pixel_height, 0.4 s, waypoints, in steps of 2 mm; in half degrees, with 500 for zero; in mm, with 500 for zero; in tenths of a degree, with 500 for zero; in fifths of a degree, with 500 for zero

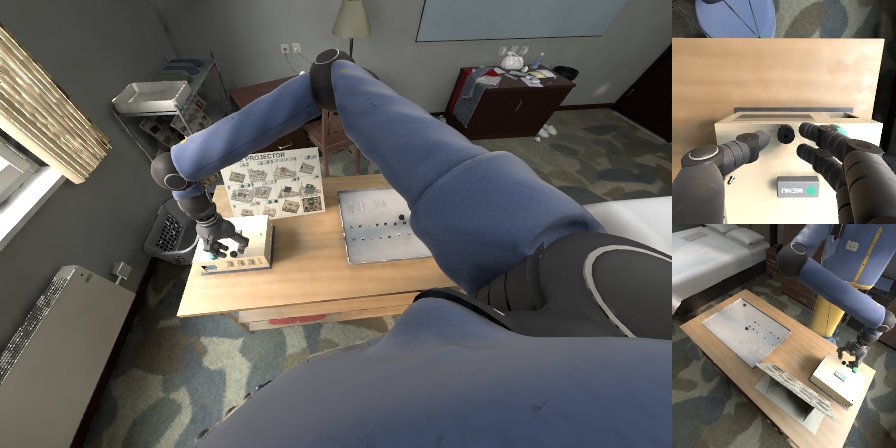R -377 706 412, 0 100 0, -100 0 -5, 35, tips 0 -30 176, 15 28 178, -15 28 178. Base. Head -26 53. Camera 1642, 0 80 60, 100 0 0

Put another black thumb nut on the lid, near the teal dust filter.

R243241483500474499500t500500500i500501500m500500500
